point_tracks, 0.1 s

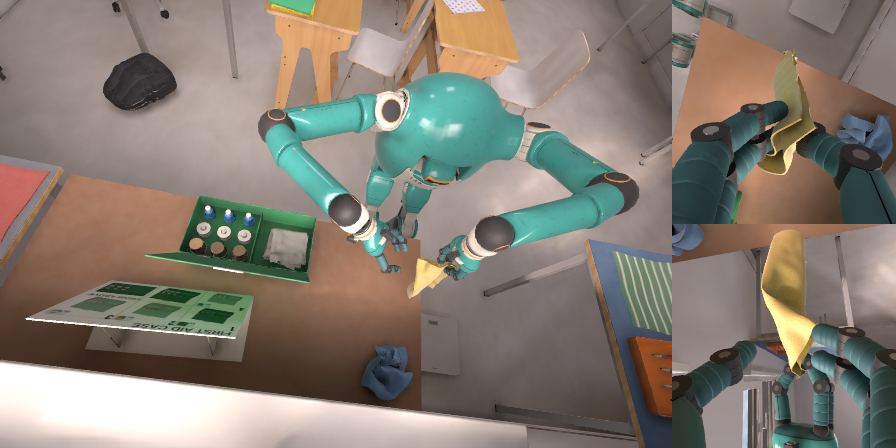R 165 89 822, 62 51 60, 26 -85 46, 42, tips 0 -30 145, 12 29 147, -12 29 147. L 302 116 844, -8 41 91, 24 89 -38, 0, tips 0 8 147, 12 -5 148, -12 -5 149. Base. Camera 1028, 18 -43 -89
0: (372.6, 234.7, 0.751)
1: (395.3, 267.4, 0.808)
2: (399.2, 246.3, 0.837)
3: (0.000, -0.030, 0.145)
4: (0.012, 0.029, 0.147)
5: (-0.012, 0.029, 0.147)
10: (466.6, 251.1, 0.735)
11: (447.3, 269.0, 0.840)
12: (444.5, 262.1, 0.848)
13: (0.000, 0.008, 0.147)
14: (0.012, -0.005, 0.148)
15: (-0.012, -0.005, 0.149)
base: (0.000, 0.000, 0.000)

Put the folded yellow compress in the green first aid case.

0: (375.6, 235.2, 0.756)
1: (397.8, 268.9, 0.811)
2: (402.3, 248.3, 0.840)
10: (466.7, 252.3, 0.735)
11: (447.5, 269.6, 0.841)
12: (444.2, 262.8, 0.848)
13: (0.000, -0.003, 0.143)
14: (0.012, 0.003, 0.145)
15: (-0.012, 0.006, 0.145)
